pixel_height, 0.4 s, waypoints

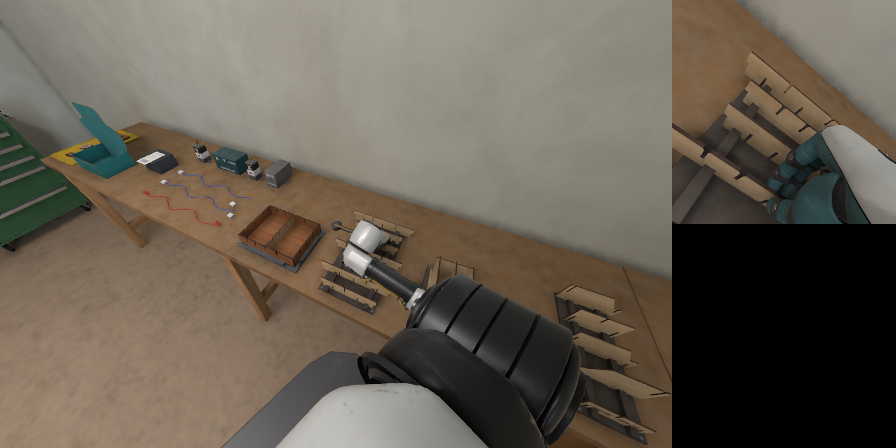R 116 651 488, 0 100 0, 46 0 89, 2, tips 15 36 125, 24 53 126, 6 53 126, -10 40 66, -21 39 59. Base. Head -42 46. Camera 704, 0 72 69, 100 0 0

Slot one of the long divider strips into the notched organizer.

R369243089500500500498t501518494i498491497m500496496r500500496l501500497 B500500500 E500500
